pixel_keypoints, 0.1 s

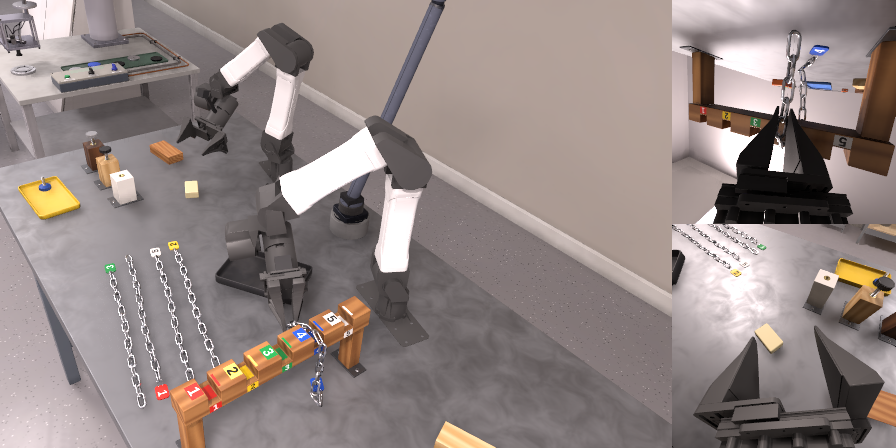R -388 -211 1485, -44 84 -33, -89 -44 8, 75. L -81 196 992, 18 88 -45, 98 -12 16, 14. Camera 839, 8 -81 -58

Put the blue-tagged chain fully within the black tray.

L453540478461632473448633476
